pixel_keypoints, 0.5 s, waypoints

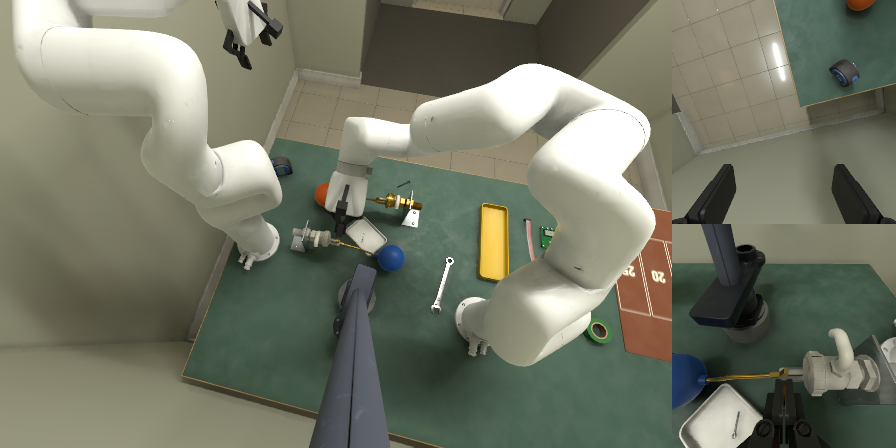R 13 10 739, -17 92 34, -98 -21 8, 2. L -214 -460 723, 8 36 93, -47 83 -28, 89. Camera 783, 0 -38 -92

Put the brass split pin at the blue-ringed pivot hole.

R512442497506507498501506497
